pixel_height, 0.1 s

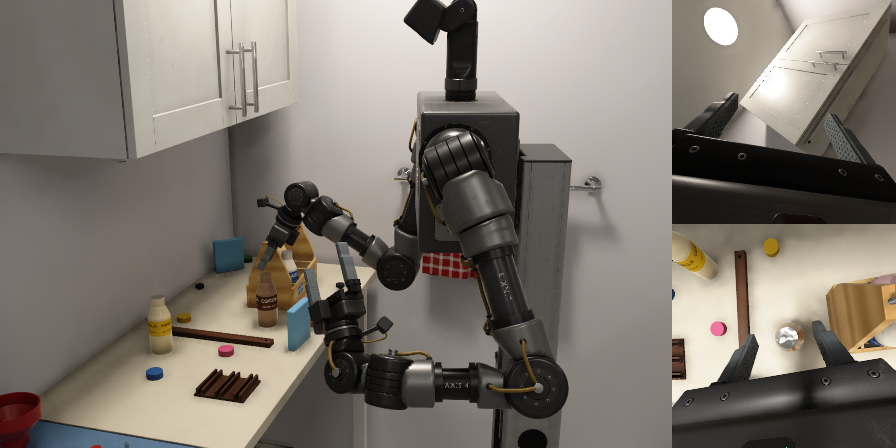R -196 642 1872, -49 87 7, 15 0 99, 70. L -25 445 1285, -21 -77 61, -51 62 60, 110. Base. Camera 824, 0 28 96, 100 1 0

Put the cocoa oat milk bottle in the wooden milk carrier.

R265262176 L325261379 B500500500
